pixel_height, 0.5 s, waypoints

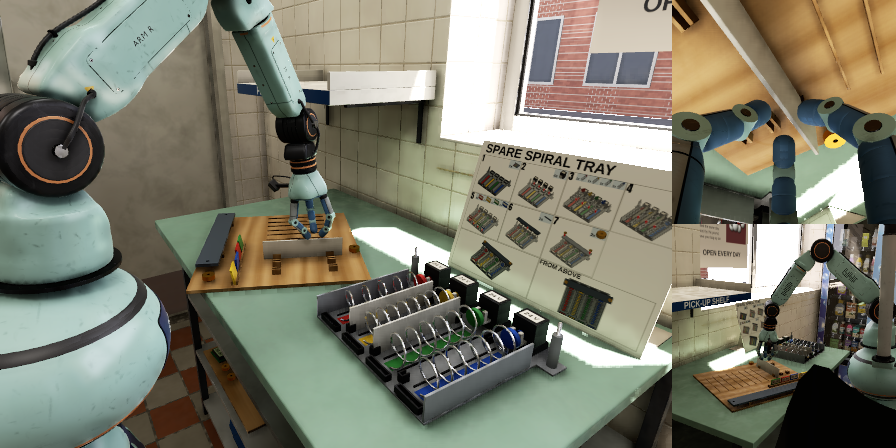R -54 371 944, 12 99 2, 79 -11 60, 24, tips 0 -20 147, 17 10 147, -17 10 147. Base. Camera 451, 0 35 94, 100 0 0

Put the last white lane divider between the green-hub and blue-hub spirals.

R315238060500500501501t500500500i500500500m500500500 B500500500
